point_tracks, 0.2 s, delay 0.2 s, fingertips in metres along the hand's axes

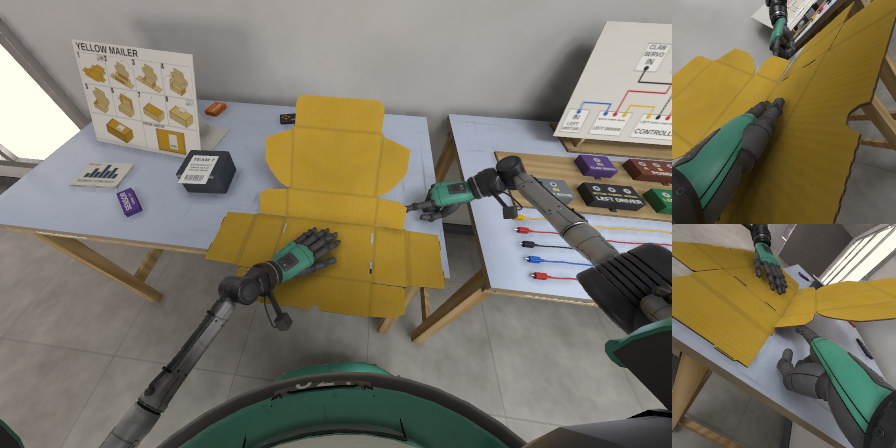R 262 -14 705, -20 56 80, -98 -18 -11, 0, tips 33 78 95, 27 143 97, 5 40 64, -10 37 59, -22 37 54. L -68 114 663, 17 26 95, -71 70 -7, 29, tips 56 -104 74, 27 -144 96, 5 -153 102, -18 -145 97, -40 -123 85. Base. Head -5 50. Camera 1338, 1 -59 -81
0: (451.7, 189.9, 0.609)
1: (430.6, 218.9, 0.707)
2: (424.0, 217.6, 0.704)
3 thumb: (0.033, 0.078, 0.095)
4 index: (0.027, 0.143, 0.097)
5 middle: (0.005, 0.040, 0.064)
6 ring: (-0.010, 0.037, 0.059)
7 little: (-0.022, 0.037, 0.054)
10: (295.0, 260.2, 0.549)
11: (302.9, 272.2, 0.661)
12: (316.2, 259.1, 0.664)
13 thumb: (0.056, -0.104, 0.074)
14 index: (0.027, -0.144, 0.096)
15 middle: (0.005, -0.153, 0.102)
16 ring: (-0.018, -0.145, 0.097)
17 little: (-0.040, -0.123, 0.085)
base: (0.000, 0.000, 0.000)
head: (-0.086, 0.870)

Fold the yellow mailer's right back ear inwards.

0: (445.7, 201.7, 0.560)
1: (426.3, 231.1, 0.658)
2: (419.0, 229.7, 0.657)
3 thumb: (0.034, 0.079, 0.095)
7 little: (-0.021, 0.037, 0.054)
10: (297.8, 262.5, 0.561)
11: (302.4, 275.2, 0.672)
12: (315.2, 263.4, 0.678)
13 thumb: (0.060, -0.099, 0.080)
14 index: (0.027, -0.132, 0.107)
15 middle: (0.005, -0.149, 0.107)
17 little: (-0.040, -0.123, 0.086)
